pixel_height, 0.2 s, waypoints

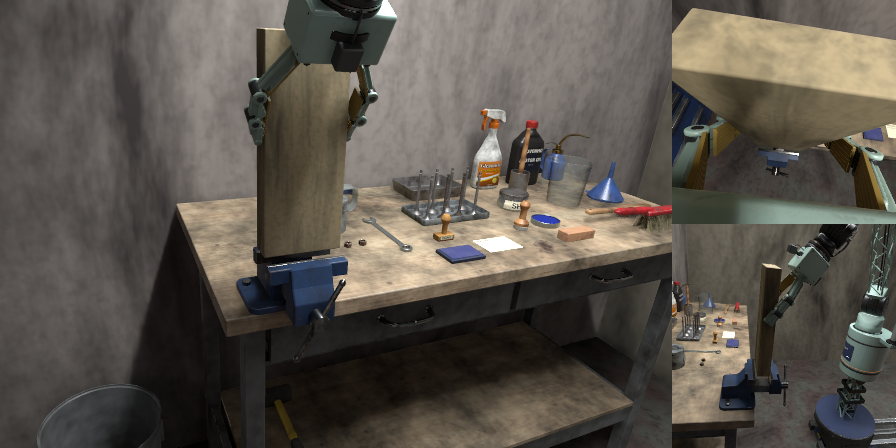R -44 167 821, -24 83 51, 91 0 41, 139. Camera 511, 2 37 93, 100 -5 0

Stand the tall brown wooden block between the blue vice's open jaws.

R302130343500500500491
